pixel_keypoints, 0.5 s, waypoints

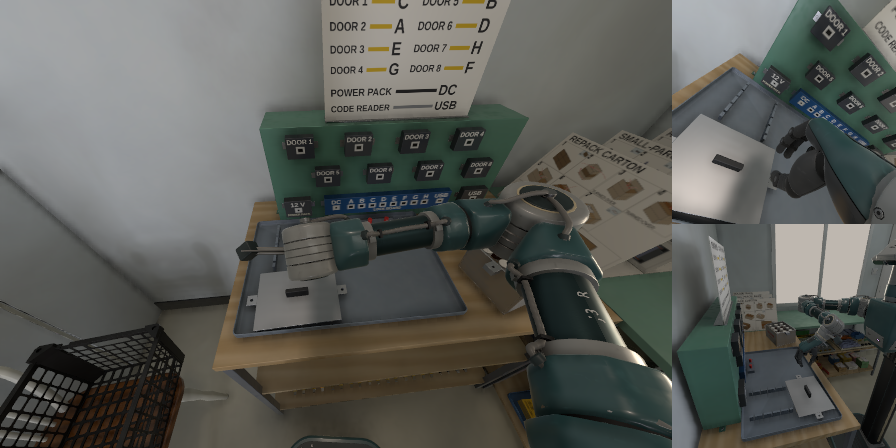R -46 96 523, 1 69 72, 2 -72 69, 26, tips 15 26 125, 23 67 126, 6 67 126, -10 40 66, -21 39 59. Base. Camera 577, 0 -73 -69

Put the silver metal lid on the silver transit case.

R448530557455589546456561551t499499500i500500500m500500500r501500500l500500501 B499500500
